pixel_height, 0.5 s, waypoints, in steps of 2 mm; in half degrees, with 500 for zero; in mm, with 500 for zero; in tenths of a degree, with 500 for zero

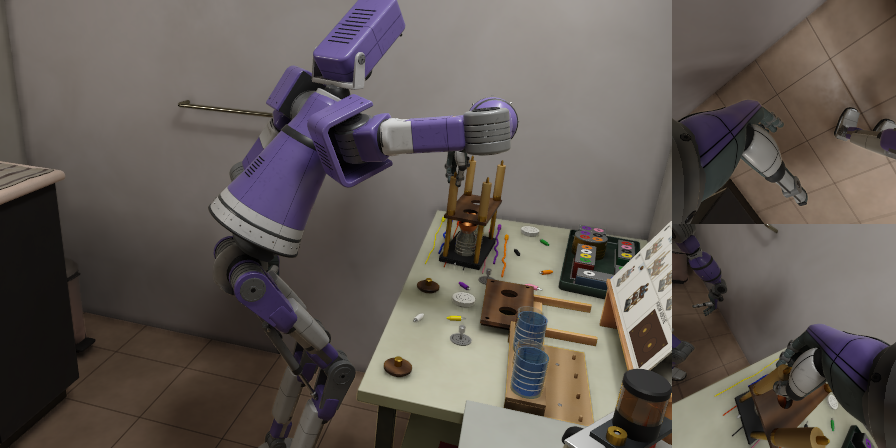R 358 501 1647, 1 100 -1, -24 1 97, 18, tips 14 30 124, 23 64 125, 6 62 125, -10 42 56. L -199 1027 1923, -25 59 -76, -7 -80 -60, 96, tips 15 12 123, 21 -106 124, 4 -106 125, -13 -107 122. Base. Camera 1512, 2 37 93, 100 -5 0

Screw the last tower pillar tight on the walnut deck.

R454179506501597500486t502513496i499495499m500496498r500500500 L264291243 B500500500
